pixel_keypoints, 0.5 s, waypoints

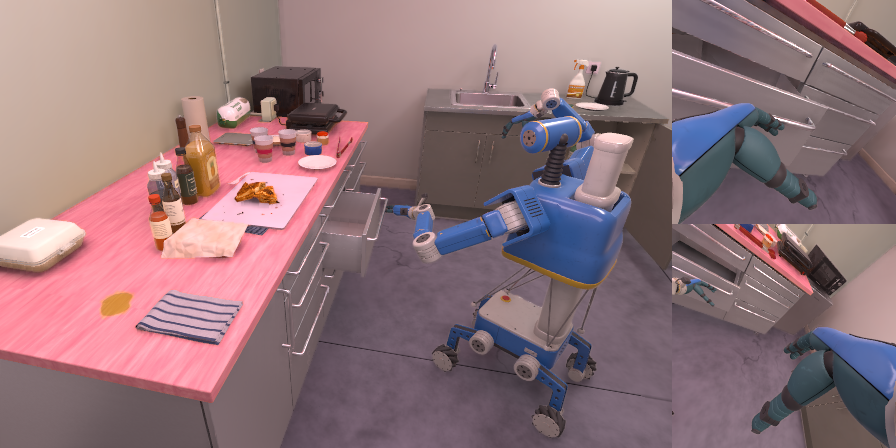R 847 -402 1960, 0 87 49, -72 -34 61, 96, tips 15 -12 123, 21 106 124, 4 106 125. L 321 -78 2117, 6 -8 100, 100 1 -6, 96, tips 16 12 123, 21 -104 125, 4 -106 125. Base. Camera 1136, 0 -87 -49

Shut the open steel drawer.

R683333500690375500666367500 L538473511548473511526471511t500500500i502492497m502492497 B500500500
